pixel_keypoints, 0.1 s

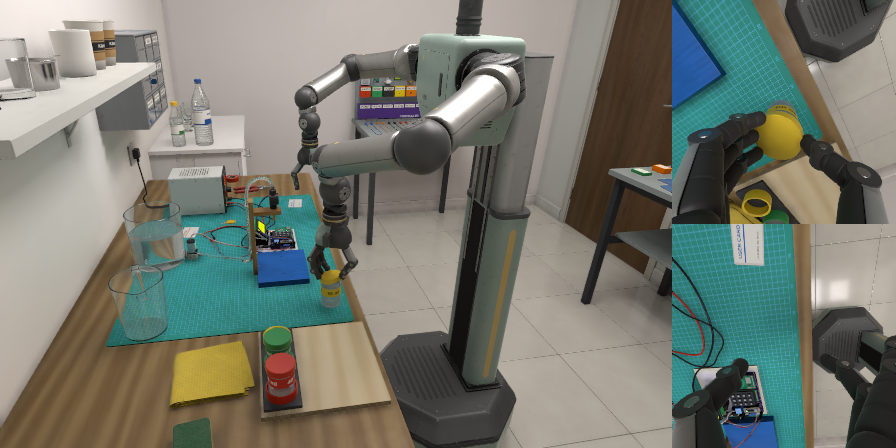R -93 -142 1648, -1 91 42, 99 -6 14, 80, tips 0 -50 145, 23 102 129, 0 48 146, -23 102 130. L -7 126 1173, -2 90 44, 91 20 -36, 44, tips 0 26 142, 23 -28 147, 0 -35 147, -23 -31 147. Base. Camera 710, 1 -91 -42

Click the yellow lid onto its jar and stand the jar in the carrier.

R473394500458442500488440501t500500500m500500500r500500500 L497510499504574502487567497t500464482i500524492m500531491r500526491 B500500500
